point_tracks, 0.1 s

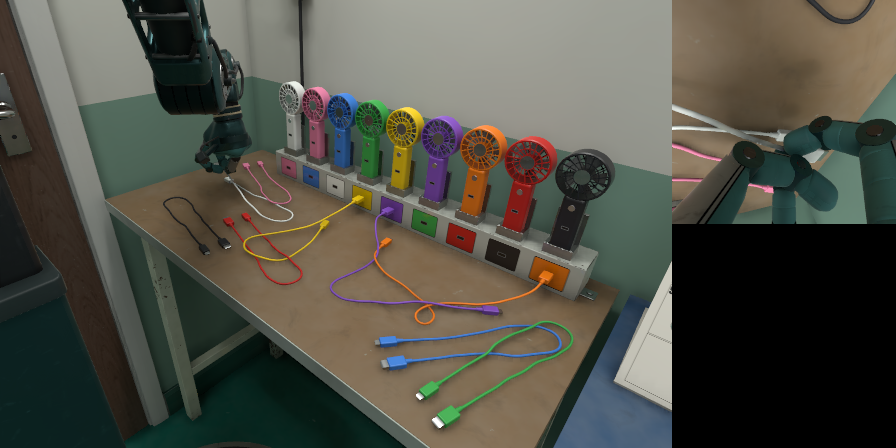R -260 -115 979, -28 61 74, -56 -73 38, 15, tips 0 29 104, 8 5 131, -8 5 132. Base. Camera 439, 1 -86 -50
0: (227.5, 133.8, 0.889)
1: (226.0, 178.6, 0.972)
2: (219.0, 168.2, 0.985)
3: (0.000, 0.029, 0.104)
4: (0.008, 0.005, 0.131)
5: (-0.008, 0.005, 0.132)
base: (0.000, 0.000, 0.000)

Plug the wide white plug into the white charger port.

0: (234.2, 133.1, 0.865)
1: (234.1, 175.7, 0.955)
2: (231.6, 169.2, 0.964)
4: (-0.004, -0.002, 0.120)
5: (0.004, -0.002, 0.120)
